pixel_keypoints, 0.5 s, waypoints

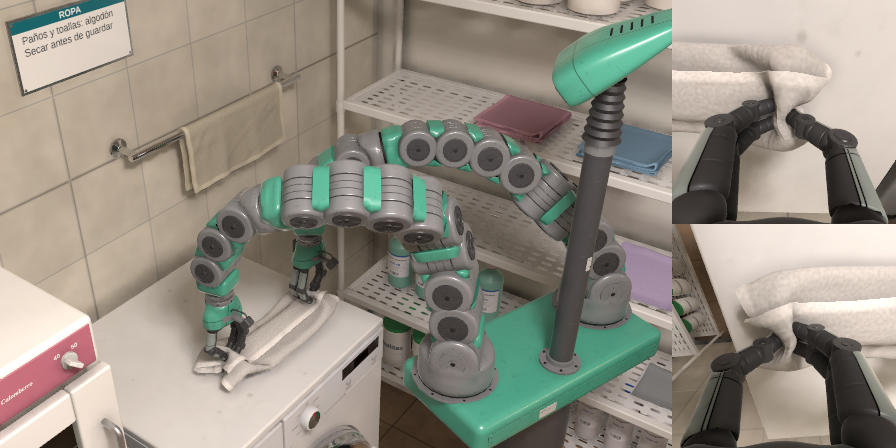R -62 163 1894, -1 86 52, -63 40 -67, 5, tips 0 -9 144, 12 14 146, -12 14 147. L -234 276 1716, 1 84 54, -63 43 -65, 7, tips 0 9 144, 12 -15 146, -12 -16 146. Camera 2051, 0 -85 -53

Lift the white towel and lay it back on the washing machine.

R472500479474563478469568481t500520489i500480491m500479491 L382584478385655480392649477t500480489i500519492m500519492
